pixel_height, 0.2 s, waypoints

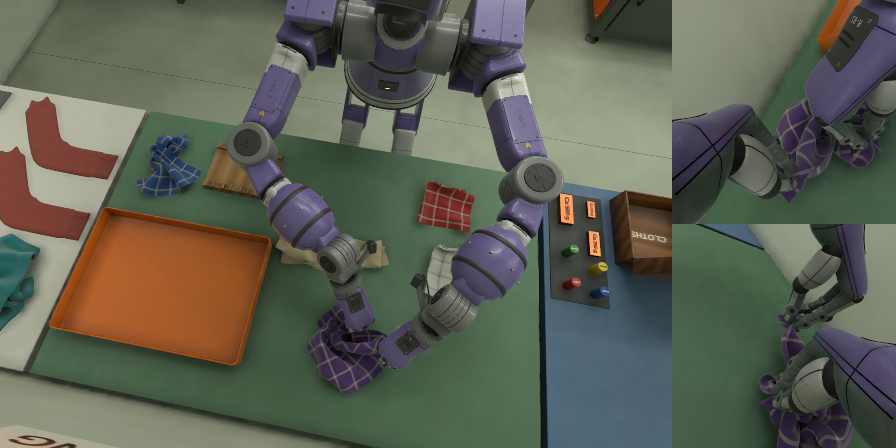R 71 930 140, -3 100 -2, 41 -1 -91, 0, tips 14 42 125, 21 53 126, 4 47 125, -13 47 122. L 138 894 65, 0 100 -1, 78 0 62, 0, tips 15 -36 125, 22 -50 126, 4 -51 126, -13 -47 122. Base. Camera 971, 2 93 38, 100 -2 0

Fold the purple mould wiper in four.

R352308064499500500500t502511496i499493498m500497499 L393343091500491500500t501488496i499507497m500504498r500499500 B500500500
